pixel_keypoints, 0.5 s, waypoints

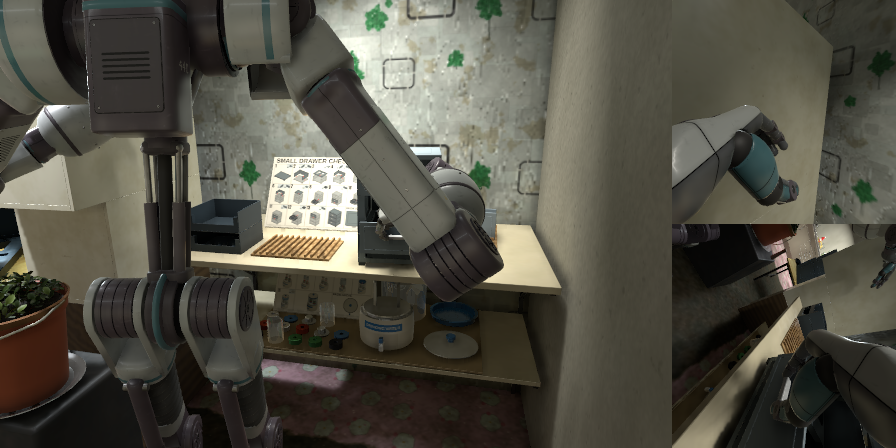R 176 36 1331, 14 61 78, -98 -2 19, 26, tips 21 26 153, 22 89 154, 9 55 79. L -559 -356 1475, 16 37 92, 72 59 -37, 56, tips 22 -20 153, 30 -96 155, 6 -96 154. Base. Camera 1253, -3 -96 -27

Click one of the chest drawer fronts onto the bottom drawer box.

R558480505565518506555518504t503536489i506464488m500500500 L306298500334343499318323501t500500500m500500501 B500500500
